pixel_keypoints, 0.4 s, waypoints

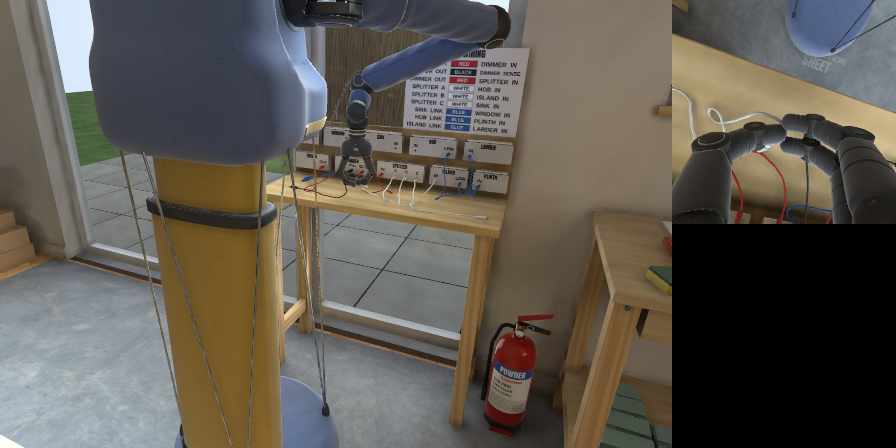R 71 -144 1620, -1 91 41, -99 -8 14, 0, tips 0 -9 160, 15 7 161, -15 6 160. Camera 1377, 1 -93 -37

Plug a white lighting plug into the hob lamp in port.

R518406508520453508515453508t500505497i500496497m500496498
